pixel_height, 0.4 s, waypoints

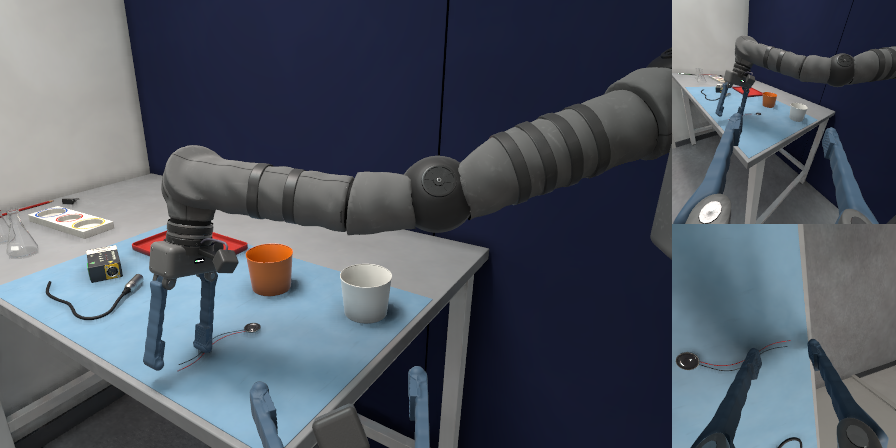R -237 431 617, -14 97 -21, -54 -26 -80, 74. L 0 297 352, -11 7 99, 99 -2 11, 124. Camera 464, 0 36 93, 100 1 0

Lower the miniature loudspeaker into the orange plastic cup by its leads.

R185341031500501501500
